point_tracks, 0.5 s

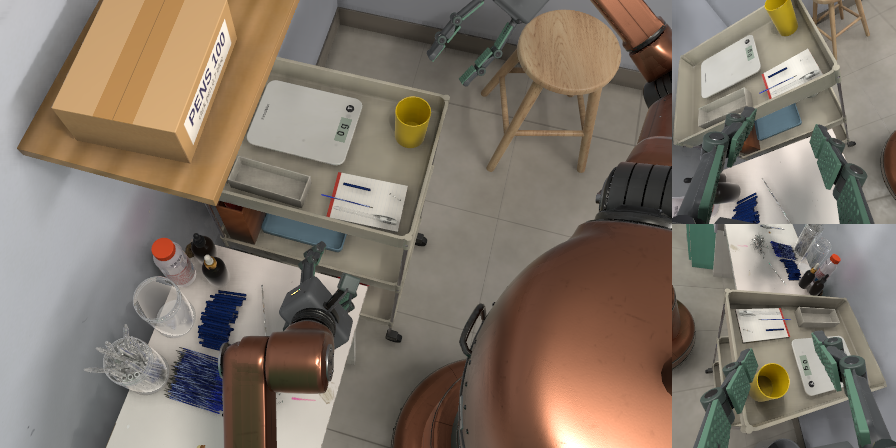R 208 -286 1137, -60 68 41, -79 -47 -39, 68. L -6 76 1065, 14 -38 92, 62 76 22, 67. Camera 1976, -3 -39 -92
0: (501.0, 4.9, 1.088)
1: (470.5, 74.7, 1.154)
2: (434.5, 46.5, 1.120)
10: (319.4, 304.8, 0.955)
11: (347.2, 288.3, 1.074)
12: (314.6, 249.1, 1.055)

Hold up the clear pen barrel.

0: (481.1, 9.2, 1.085)
1: (454.5, 69.3, 1.177)
2: (425.4, 59.9, 1.141)
10: (343.5, 248.5, 0.986)
11: (351.3, 254.6, 1.109)
12: (338.4, 217.6, 1.101)
